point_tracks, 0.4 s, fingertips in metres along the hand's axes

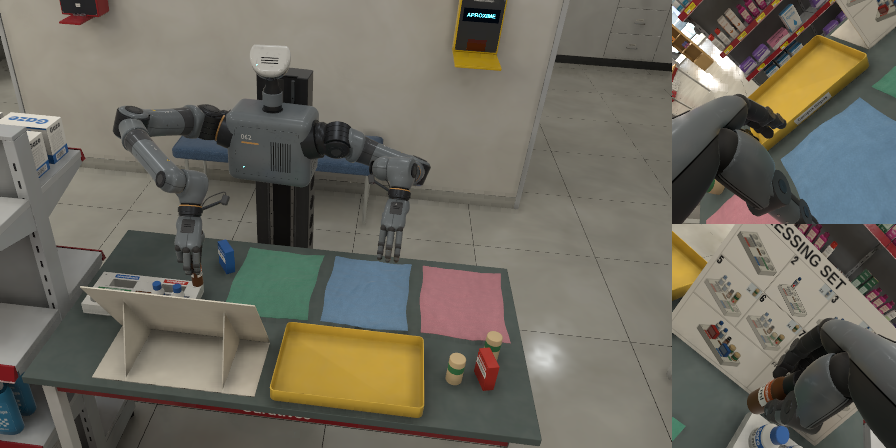R -378 113 1632, -5 84 54, -2 54 -84, 23, tips 17 24 124, 25 64 124, 6 63 125, -14 43 57. L 146 60 1751, -5 83 55, 19 -53 83, 96, tips 17 13 122, 29 -106 123, 6 -107 125, -18 -107 121. Base. Camera 1200, 4 -83 -55
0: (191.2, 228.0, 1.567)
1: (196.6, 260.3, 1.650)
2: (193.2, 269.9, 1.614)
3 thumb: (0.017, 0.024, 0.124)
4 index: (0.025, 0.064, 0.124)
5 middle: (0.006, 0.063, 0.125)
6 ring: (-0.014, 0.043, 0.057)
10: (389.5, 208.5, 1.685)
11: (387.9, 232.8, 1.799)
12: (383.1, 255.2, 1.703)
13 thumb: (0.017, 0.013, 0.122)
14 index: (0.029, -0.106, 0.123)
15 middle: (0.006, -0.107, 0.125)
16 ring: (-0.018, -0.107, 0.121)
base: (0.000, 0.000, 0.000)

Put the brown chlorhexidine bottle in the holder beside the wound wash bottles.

0: (164.1, 224.3, 1.573)
1: (170.3, 258.3, 1.650)
2: (167.5, 264.5, 1.626)
3 thumb: (0.017, 0.033, 0.122)
4 index: (0.025, 0.062, 0.124)
5 middle: (0.006, 0.058, 0.123)
6 ring: (-0.013, 0.043, 0.056)
10: (389.4, 208.6, 1.685)
11: (387.8, 232.8, 1.799)
12: (383.0, 255.3, 1.703)
